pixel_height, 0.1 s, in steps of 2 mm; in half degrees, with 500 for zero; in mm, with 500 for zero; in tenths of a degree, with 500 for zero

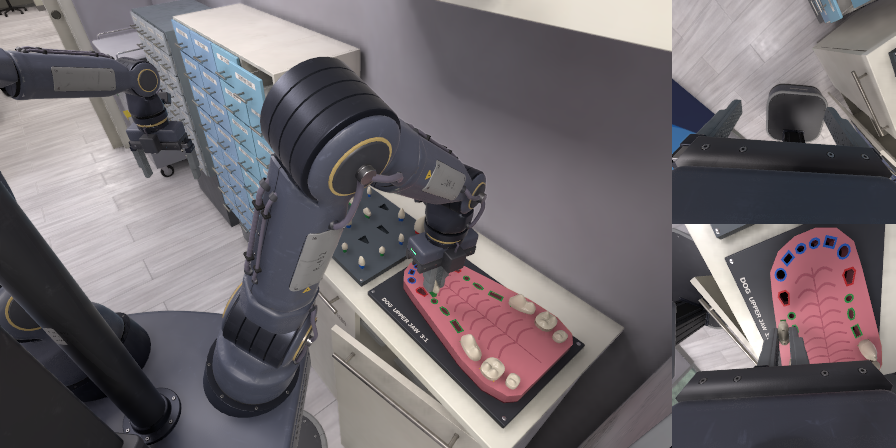R 160 571 470, -1 100 0, 92 0 39, 13. L -406 500 761, 0 100 0, 99 0 -11, 110. Base. Camera 1454, -3 66 75, 100 4 0

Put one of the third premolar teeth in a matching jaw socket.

R453299437499503499487 L171171477500500500500 B500500500
